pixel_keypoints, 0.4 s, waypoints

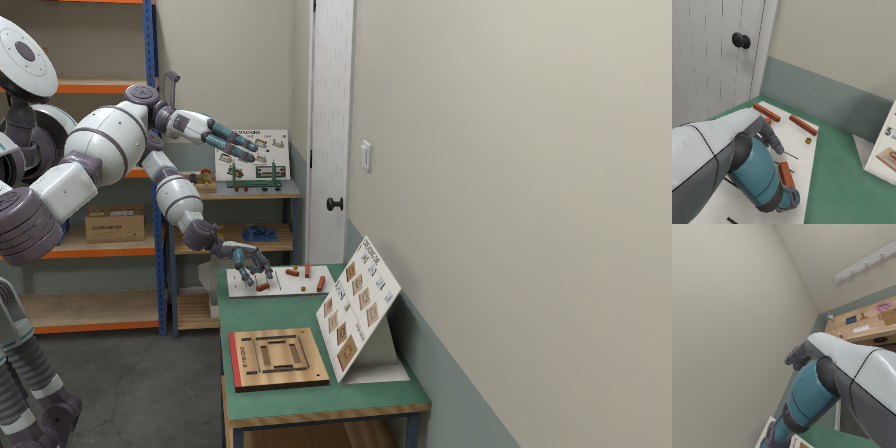R -219 -183 1547, 83 35 44, 37 27 -89, 119, tips 21 -14 152, 30 130 154, 6 130 155. L -260 181 2260, 53 81 -27, -67 20 -71, 41, tips 21 -16 154, 21 -100 155, 9 -54 93. Base. Camera 1729, 3 -95 -30

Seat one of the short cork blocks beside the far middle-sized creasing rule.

R358349500t500500500 L408542499417589498433581501t500500500i499500500m500499499 B500500500
